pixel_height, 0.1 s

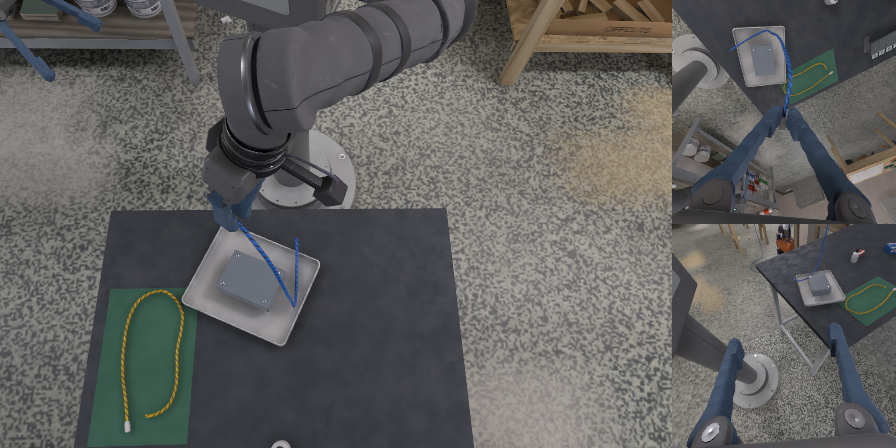R -467 739 634, 74 56 -38, -42 -6 -91, 124. L -110 574 237, -27 96 -8, -54 -22 -81, 8. Camera 1035, 3 93 36, 100 -4 0

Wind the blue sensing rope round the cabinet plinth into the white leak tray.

R071047297 L215212438497503495498
